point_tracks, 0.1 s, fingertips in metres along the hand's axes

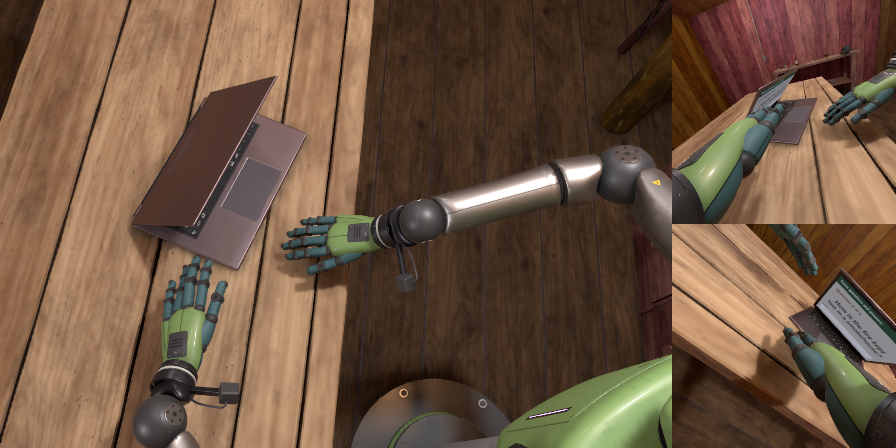R 6 69 1131, -16 37 92, -99 -11 -13, 30, tips 56 104 74, 27 144 97, 5 152 103, -18 145 97, -40 123 85. L -196 161 1007, 30 -5 95, 22 98 -2, 30, tips 56 -104 75, 27 -144 97, 5 -153 101, -18 -142 101, -40 -123 85. Camera 1917, 5 -38 -92
0: (349.6, 237.4, 1.020)
1: (351.0, 260.3, 1.134)
2: (325.4, 257.6, 1.127)
3 thumb: (0.056, 0.104, 0.074)
4 index: (0.027, 0.144, 0.097)
5 middle: (0.005, 0.152, 0.103)
6 ring: (-0.018, 0.145, 0.097)
7 little: (-0.040, 0.123, 0.085)
10: (181.3, 333.7, 0.893)
11: (222.9, 332.1, 1.007)
12: (216.6, 303.5, 1.008)
13 thumb: (0.056, -0.104, 0.075)
14 index: (0.027, -0.144, 0.097)
15 middle: (0.005, -0.153, 0.101)
16 ring: (-0.018, -0.142, 0.101)
17 little: (-0.040, -0.123, 0.085)

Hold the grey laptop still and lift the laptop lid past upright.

0: (349.7, 237.1, 1.020)
1: (351.1, 260.1, 1.133)
2: (325.5, 257.4, 1.127)
3 thumb: (0.056, 0.103, 0.075)
5 middle: (0.005, 0.153, 0.102)
7 little: (-0.040, 0.122, 0.085)
10: (142.9, 316.3, 0.896)
11: (195.0, 321.4, 1.003)
12: (189.9, 292.1, 1.008)
14 index: (0.027, -0.144, 0.096)
15 middle: (0.005, -0.154, 0.101)
16 ring: (-0.018, -0.146, 0.096)
17 little: (-0.040, -0.124, 0.084)
